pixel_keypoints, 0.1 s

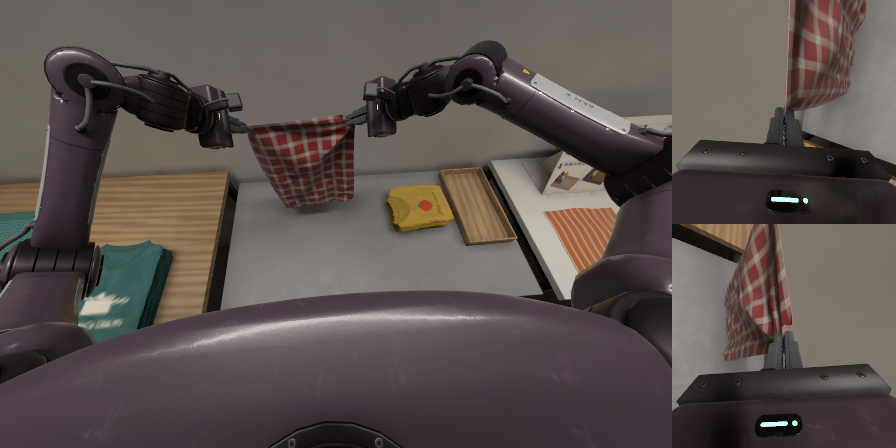R 39 -264 568, -63 -11 77, -8 -97 -21, 3. L -235 -237 553, 19 -23 95, 8 97 22, 2. Base. Head -6 62. Camera 1614, 0 -47 -88

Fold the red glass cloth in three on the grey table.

R552328517515357515514337513 L370342517406363513405354516 B500500500
